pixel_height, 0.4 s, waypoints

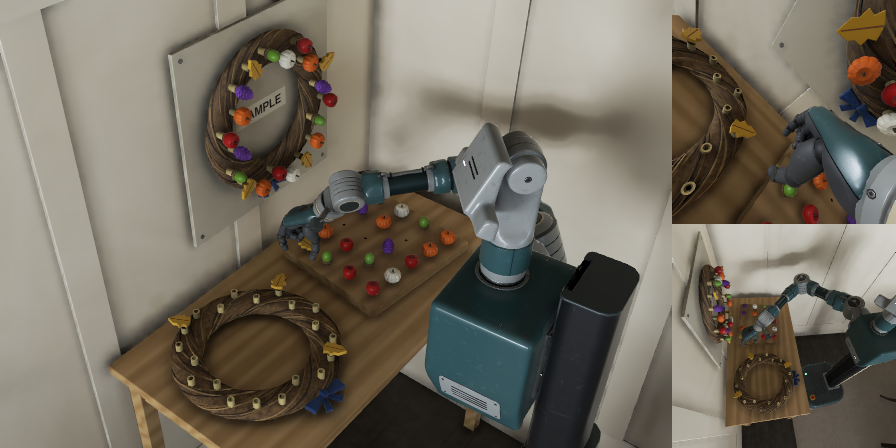R -79 1207 1411, -3 100 0, -90 -3 44, 35, tips 15 12 124, 15 81 126, 6 43 74, -10 40 66, -22 39 59. Base. Camera 1317, 0 62 78, 100 0 0

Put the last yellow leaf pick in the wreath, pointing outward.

R317235094500489500501t500500500i501500500m500500500r500500500l500500500 B500500500
